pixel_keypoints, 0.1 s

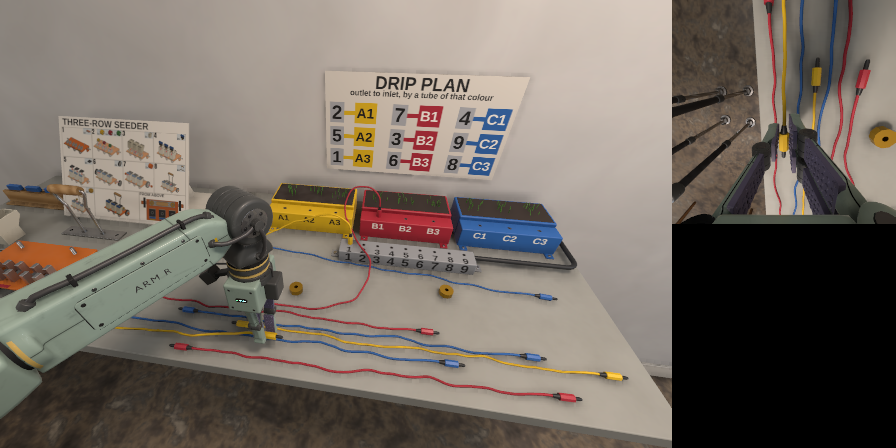R -137 195 538, -1 85 53, 15 -53 84, 11. Base. Head 9 38. Camera 550, 0 -79 -62

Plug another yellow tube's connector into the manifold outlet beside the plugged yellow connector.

R414580498421659509425646491 B500500500
